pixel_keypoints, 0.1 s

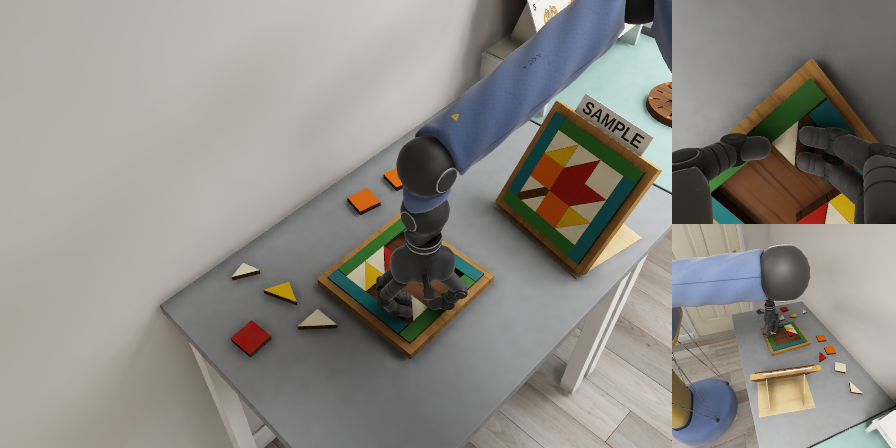R 158 156 1218, 7 67 74, -100 3 6, 28, tips 0 -26 158, 15 25 161, -15 25 160. Base. Camera 1045, -6 -67 -74

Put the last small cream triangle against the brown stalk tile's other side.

R585559495593619496571619495t500500501i500499499m500500500 B500500500
